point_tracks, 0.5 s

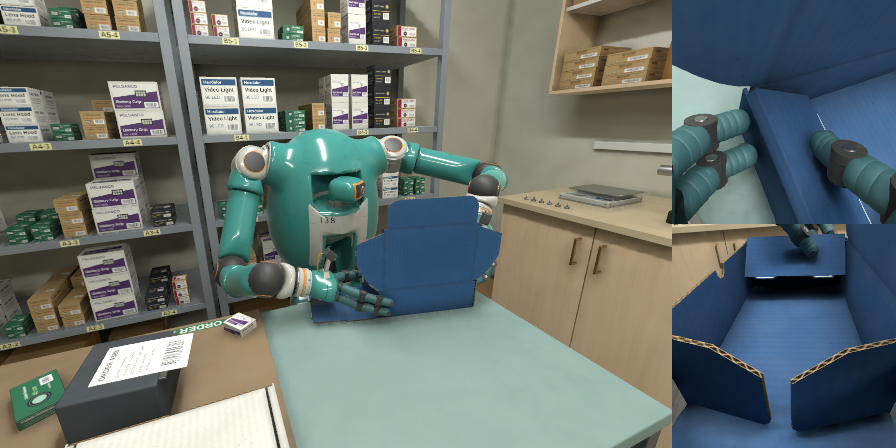R 80 146 718, 94 15 31, 26 28 -92, 126, tips 0 -78 144, 12 79 144, -12 77 145. L 282 115 715, -36 87 -34, -93 -31 21, 34, tips 0 24 145, 12 -29 147, -12 -24 146. Base. Camera 392, -3 -95 -30
0: (319.4, 283.2, 0.681)
1: (359.7, 274.0, 0.786)
2: (383.5, 305.0, 0.651)
3: (0.000, -0.078, 0.144)
4: (0.012, 0.079, 0.144)
5: (-0.012, 0.077, 0.145)
10: (472.9, 227.8, 0.756)
11: (449.1, 270.6, 0.721)
12: (473.6, 278.9, 0.710)
13: (0.000, 0.024, 0.145)
14: (0.012, -0.029, 0.147)
15: (-0.012, -0.024, 0.146)
base: (0.000, 0.000, 0.000)

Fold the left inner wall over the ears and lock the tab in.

0: (319.3, 283.4, 0.681)
1: (359.6, 274.2, 0.786)
2: (383.4, 305.2, 0.651)
3: (0.000, -0.077, 0.144)
4: (0.012, 0.078, 0.145)
10: (458.7, 237.2, 0.772)
11: (455.6, 285.2, 0.718)
12: (471.6, 285.9, 0.713)
13: (0.000, 0.011, 0.141)
14: (0.012, -0.018, 0.145)
15: (-0.012, -0.014, 0.144)
